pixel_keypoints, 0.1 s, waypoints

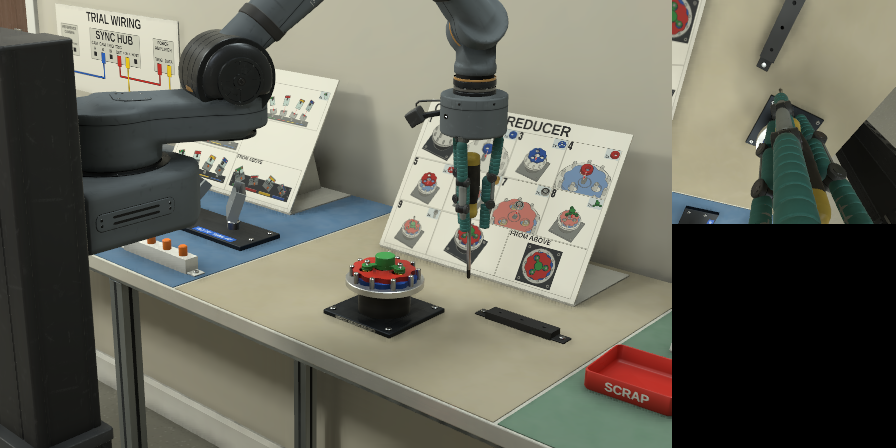R 207 -7 1550, 1 95 32, 48 28 -83, 28. Base. Camera 655, 1 -95 -32

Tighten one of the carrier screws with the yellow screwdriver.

R607355495598469483611470507 B500500500
